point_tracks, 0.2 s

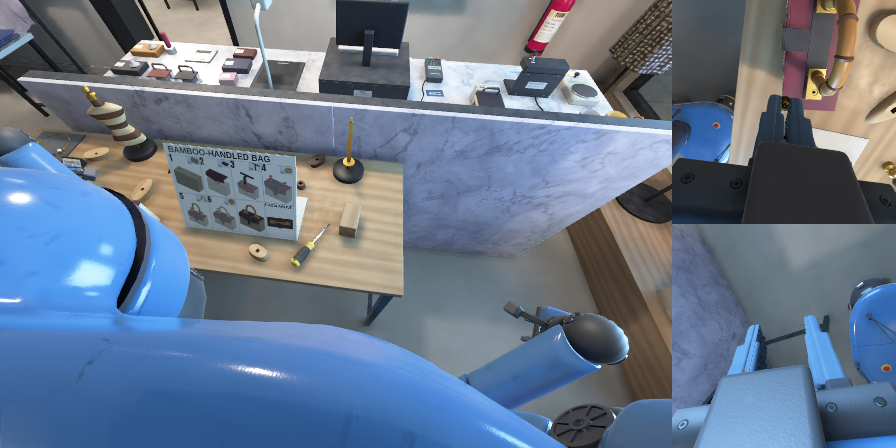R 480 262 605, 26 34 90, -36 90 -24, 39. L -701 -54 706, -8 49 87, 8 -87 49, 7. Base. Head 18 60. Camera 1648, 0 -50 -87
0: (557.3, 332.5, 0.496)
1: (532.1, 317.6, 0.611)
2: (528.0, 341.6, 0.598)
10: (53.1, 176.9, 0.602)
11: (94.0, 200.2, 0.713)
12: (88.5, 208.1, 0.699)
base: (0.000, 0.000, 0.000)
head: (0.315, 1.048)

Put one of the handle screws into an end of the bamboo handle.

0: (557.2, 332.6, 0.496)
1: (532.0, 317.7, 0.611)
2: (528.0, 341.6, 0.597)
10: (73.5, 180.1, 0.636)
11: (108.6, 203.1, 0.745)
12: (105.7, 208.7, 0.735)
head: (0.313, 1.047)
